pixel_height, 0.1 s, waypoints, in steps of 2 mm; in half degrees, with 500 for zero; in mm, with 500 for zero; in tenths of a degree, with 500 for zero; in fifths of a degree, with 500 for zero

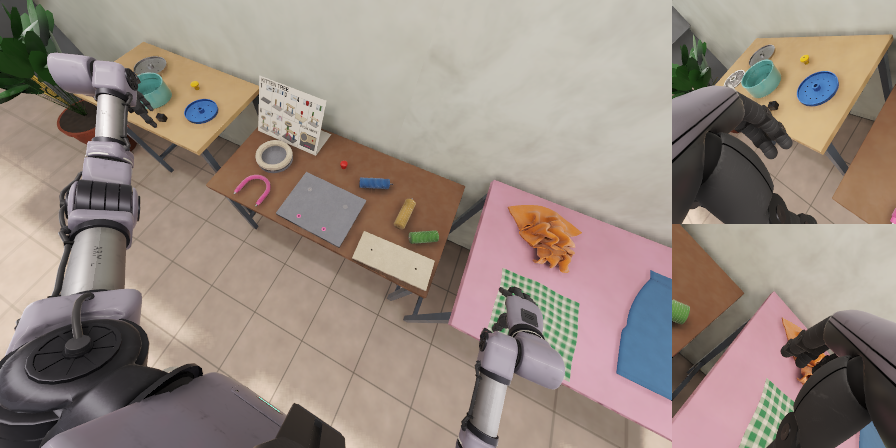R 490 711 31, 24 97 5, 43 -15 89, 96, tips 15 -12 123, 26 105 124, 5 106 125, -16 106 122, -40 102 103. L -590 515 596, 6 100 3, 53 -1 -85, 62, tips 15 -8 124, 24 -85 126, 5 -85 125, -11 -40 66, -27 -38 60. Base. Head 28 67. Camera 1751, 0 92 40, 100 0 0

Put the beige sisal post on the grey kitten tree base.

R500309520t500500500i500500500m500500500r500500500l500500500 L149115618500501501501t500500500i500500500m500501500r500500499l500500500 B496523458
